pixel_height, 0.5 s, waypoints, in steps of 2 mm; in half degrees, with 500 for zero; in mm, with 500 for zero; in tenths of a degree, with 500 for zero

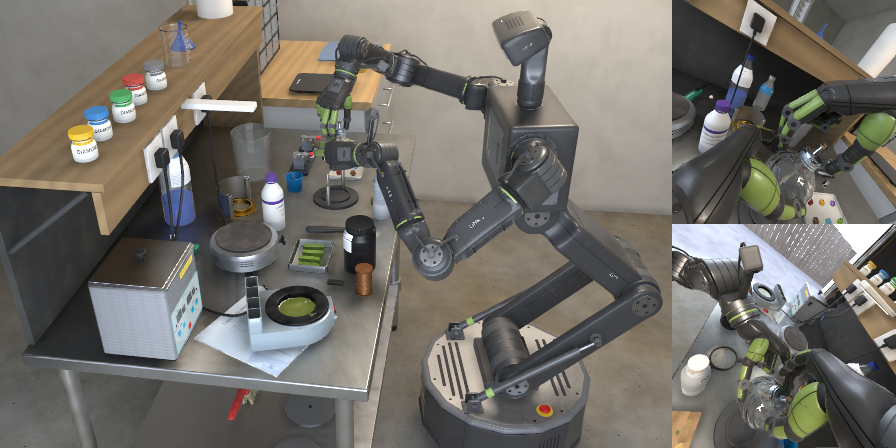R -12 843 1850, 0 100 0, -54 0 -84, 60, tips 15 9 125, 23 84 125, 6 84 125, -10 40 66, -21 39 60. L -14 890 1836, -2 42 91, 100 0 2, 72, tips 15 0 124, 23 -86 126, 5 -88 126, -11 -43 56, -22 -41 51. Base. Camera 1873, -1 52 85, 100 2 0

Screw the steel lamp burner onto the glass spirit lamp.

R338129515500457500485t500507500i500494500m500494500r500501500l500500499 L338147492500500500485t503458495i498520498m500521496r500500500l500500500 B500500500
